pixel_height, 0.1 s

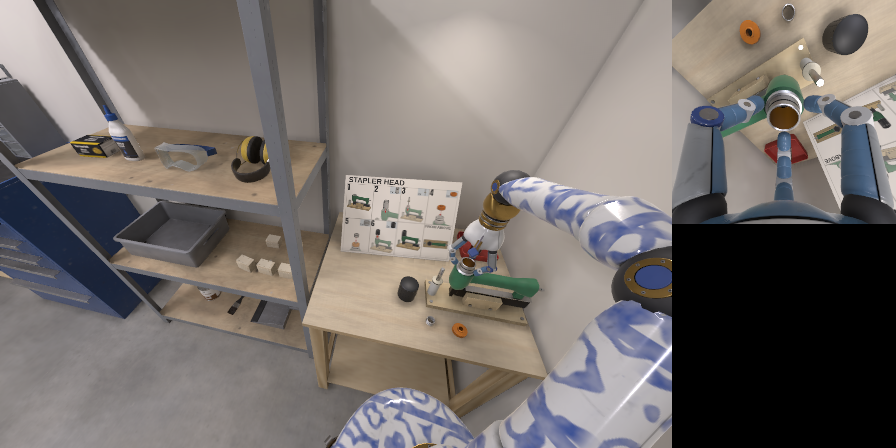R 378 539 436, 0 100 0, -31 0 95, 52, tips 0 -34 147, 29 17 147, -29 17 147. Head 18 42. Camera 733, 0 67 74, 100 0 0

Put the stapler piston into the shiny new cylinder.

R469255219500500500499t500500500i500500500m500500500
